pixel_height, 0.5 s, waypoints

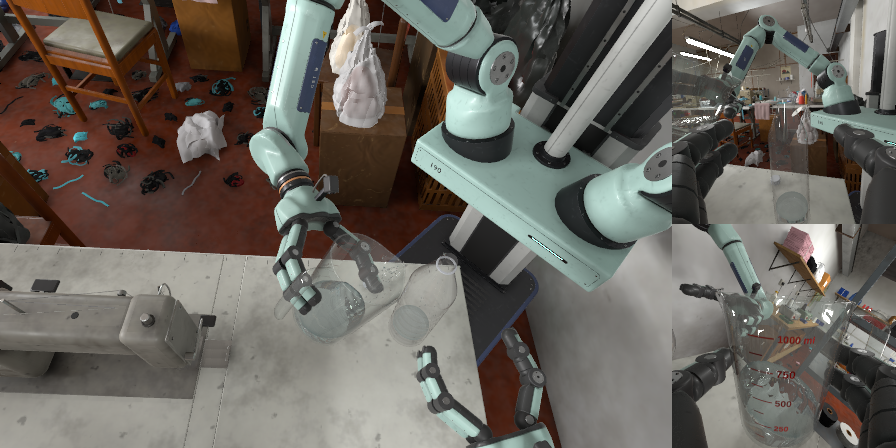R 39 538 248, 40 11 -91, -79 -46 -40, 109, tips 0 -70 177, 15 62 178, -15 61 178. L 240 583 170, -24 -5 97, 97 0 24, 116, tips 0 70 177, 15 -68 178, -15 -68 178. Camera 850, 5 83 56, 100 -6 0

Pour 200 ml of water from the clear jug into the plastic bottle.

R289247287505517480485t500527499i500480499m500483499 L470350267500500500501t500500500i500500500m500500500
